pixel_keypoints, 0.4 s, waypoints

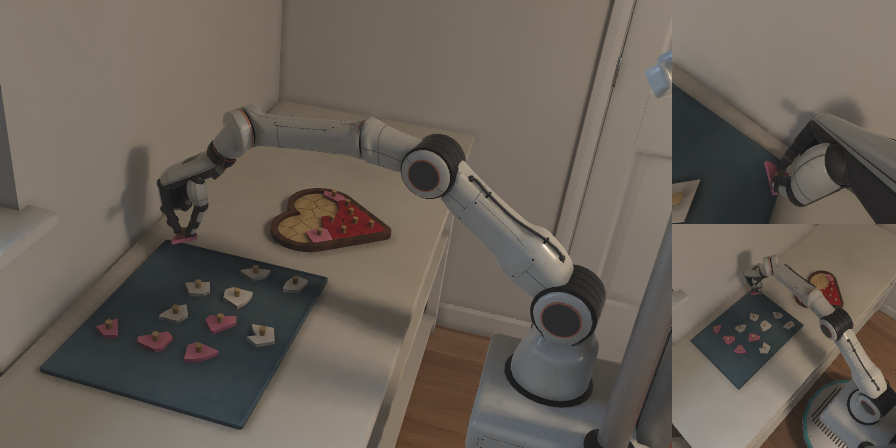R -341 6 1755, -8 86 50, -96 -20 20, 0, tips 22 51 177, 22 82 179, 9 62 96, -14 59 85, -31 57 77. Base. Camera 1775, 7 -86 -50

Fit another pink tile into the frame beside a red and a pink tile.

R410408550411478547405474550t500506498i501493498m500500499r500500500l501500500 B500500500
